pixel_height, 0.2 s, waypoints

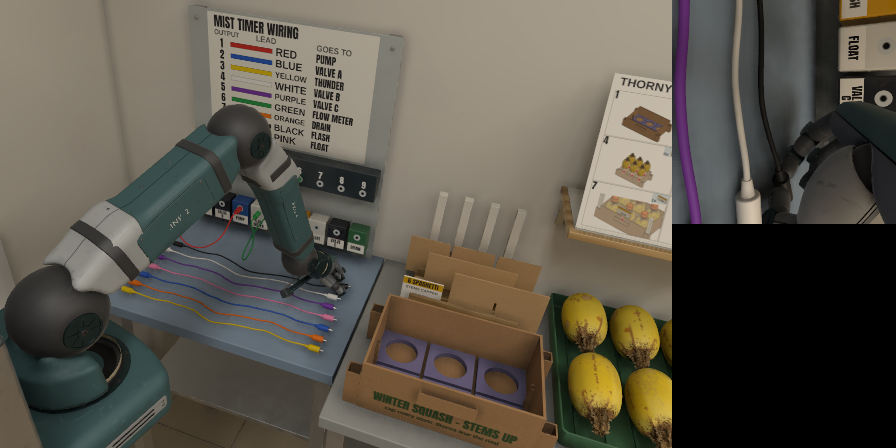R 89 777 969, 64 77 4, -7 0 100, 2, tips 18 34 105, 20 58 107, 7 44 71. Camera 779, 4 52 85, 100 -9 0

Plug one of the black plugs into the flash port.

R344287000500500500498t502516491i501486491m500500497
